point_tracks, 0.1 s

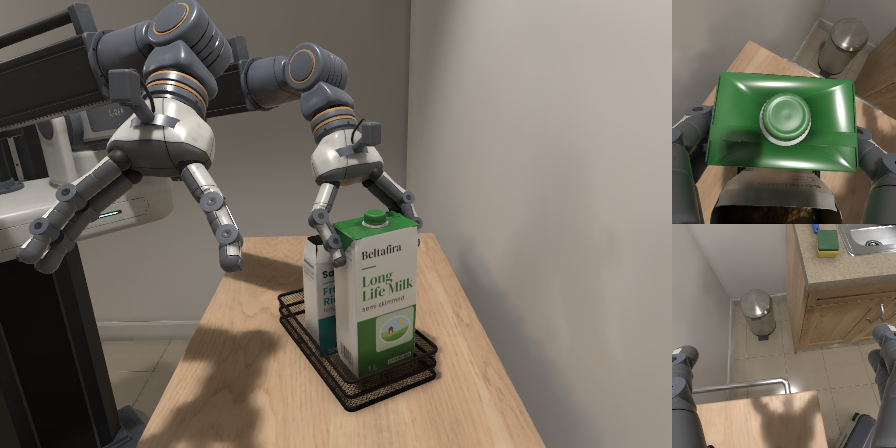R -165 27 376, -5 89 -45, -100 -1 8, 126, tips 0 -82 142, 12 80 143, -12 80 143. L 46 27 566, 29 93 -21, -89 18 -43, 81, tips 0 49 146, 12 -49 147, -12 -50 147. Camera 1292, -3 -94 -35
0: (164.6, 137.2, 0.430)
1: (219.8, 257.7, 0.370)
2: (47.7, 254.0, 0.382)
3: (0.000, -0.082, 0.142)
4: (0.012, 0.080, 0.143)
5: (-0.012, 0.080, 0.143)
10: (343.5, 156.3, 0.591)
11: (336.0, 253.5, 0.545)
12: (406.4, 236.6, 0.588)
13: (0.000, 0.049, 0.146)
14: (0.012, -0.049, 0.147)
15: (-0.012, -0.050, 0.147)

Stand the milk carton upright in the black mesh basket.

0: (164.5, 137.0, 0.430)
1: (219.7, 257.4, 0.370)
2: (47.7, 253.8, 0.382)
4: (0.012, 0.080, 0.144)
10: (343.9, 164.3, 0.595)
11: (341.7, 260.1, 0.552)
12: (401.4, 245.4, 0.589)
13: (0.000, 0.013, 0.139)
14: (0.012, -0.018, 0.143)
15: (-0.012, -0.018, 0.143)
